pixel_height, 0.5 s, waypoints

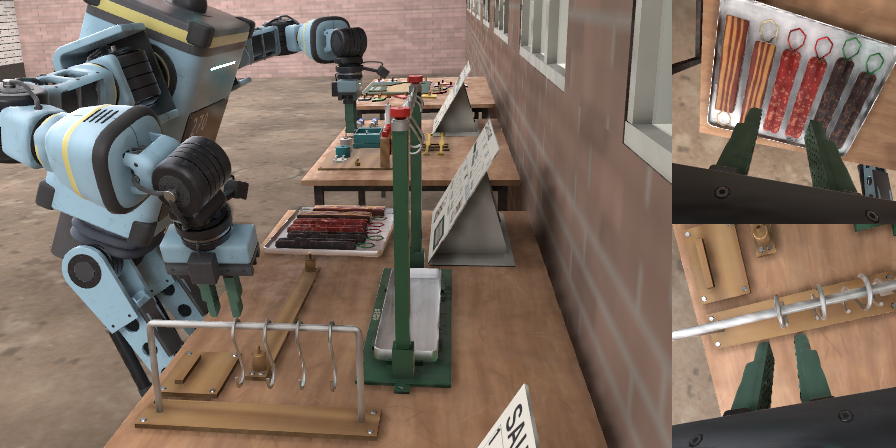R -161 379 902, 6 94 35, 99 0 -16, 20. L 28 302 1860, 0 100 1, -15 1 -99, 40. Base. Camera 576, -1 29 96, 100 4 0

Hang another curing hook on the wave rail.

R231336143500499501500 L350125273 B500500500
